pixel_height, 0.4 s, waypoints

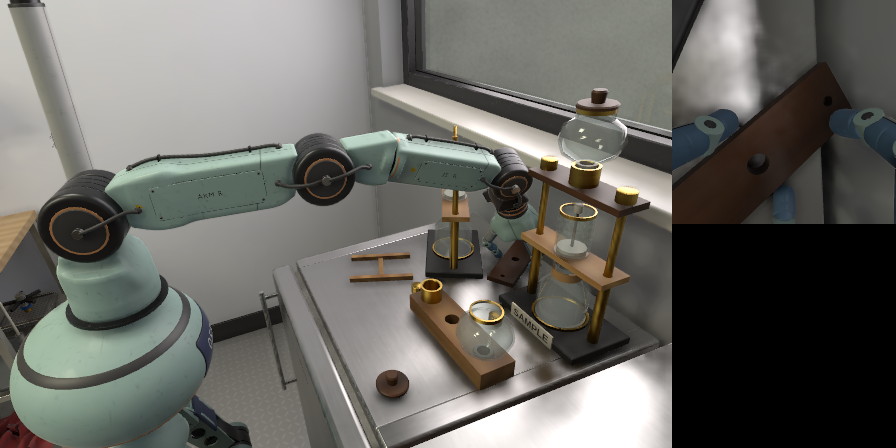R 355 564 822, 30 90 31, 94 -21 -28, 72, tips 0 -44 146, 38 22 146, -38 22 146. Base. Camera 589, -5 48 88, 99 11 0

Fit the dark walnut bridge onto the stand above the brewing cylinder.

R519250022500500500467t500513498i486491498m514491497 B500500500
